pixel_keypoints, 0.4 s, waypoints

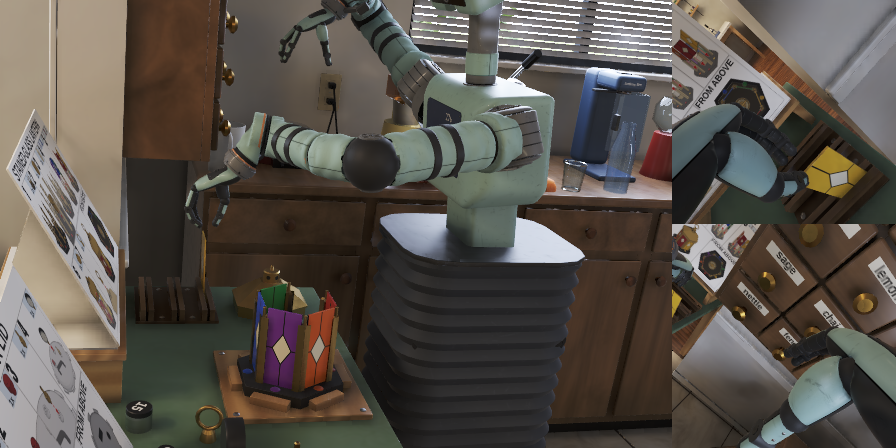R -64 -360 1798, -11 95 30, -96 -3 -26, 81, tips 13 -10 103, 18 89 104, 3 90 105. L -245 -6 1565, -10 95 29, 98 5 19, 18, tips 13 -24 104, 17 -55 105, 4 -54 105. Base. Camera 649, 11 -95 -30

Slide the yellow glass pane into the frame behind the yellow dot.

R475171500t500500500i500500500 L372404504378494505359493505t500500500i500500500m500501499 B500500500
